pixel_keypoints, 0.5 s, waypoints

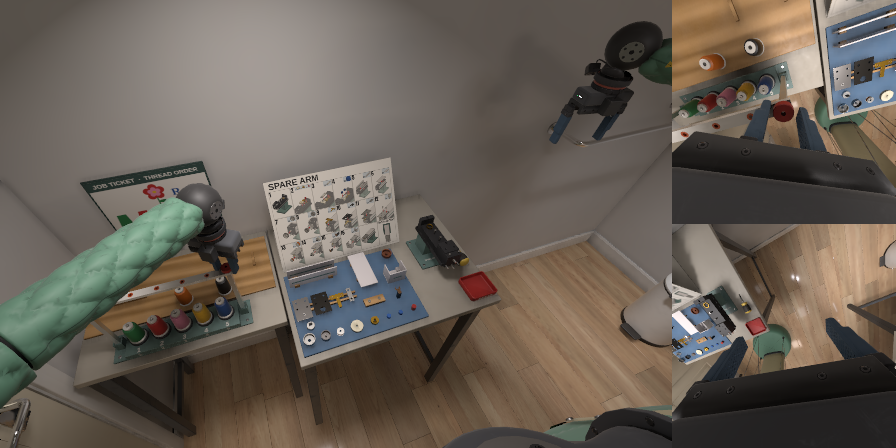R 613 -223 806, 0 69 73, 99 -10 9, 110. L -272 105 783, 0 69 73, 98 14 -14, 37. Base. Camera 1722, 0 -69 -73

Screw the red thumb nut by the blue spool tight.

R767298500 L376514500399551525380573475 B500500500
